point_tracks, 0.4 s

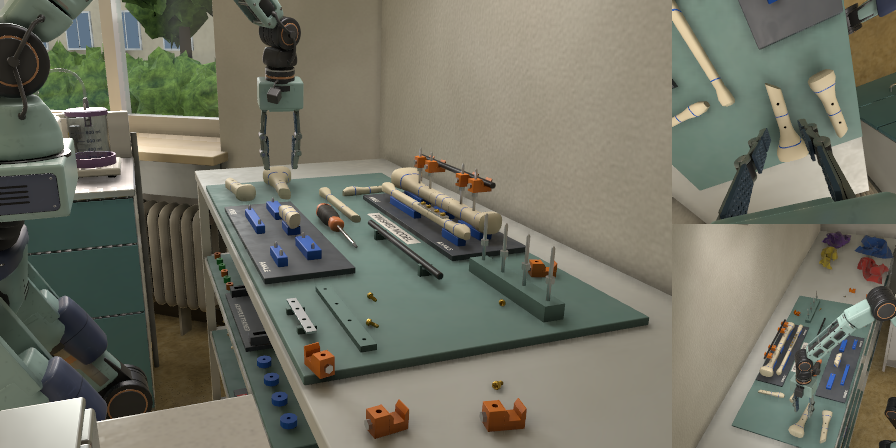R -127 -148 1391, -3 90 44, -98 6 -19, 51. Base. Camera 357, 0 -96 -29
0: (279.2, 106.5, 1.339)
1: (294.8, 157.6, 1.398)
2: (264.0, 158.7, 1.384)
base: (0.000, 0.000, 0.000)

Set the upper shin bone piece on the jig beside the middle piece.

0: (279.2, 122.1, 1.348)
1: (294.8, 172.1, 1.408)
2: (264.2, 173.4, 1.394)
